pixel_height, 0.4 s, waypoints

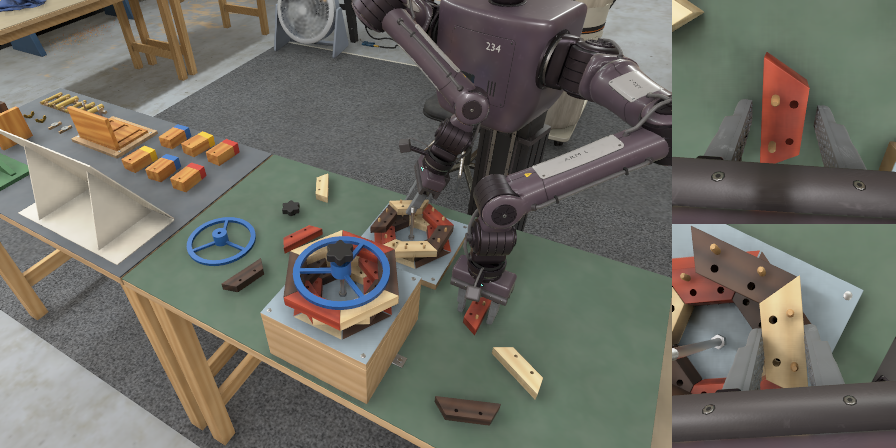R 142 755 932, -41 91 1, 3 0 100, 32. L 245 806 639, 0 100 0, -84 0 55, 52. Base. Camera 822, -4 65 76, 100 5 0

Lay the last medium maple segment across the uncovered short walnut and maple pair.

R410208054500500500469 L475310016500500500500 B500500500
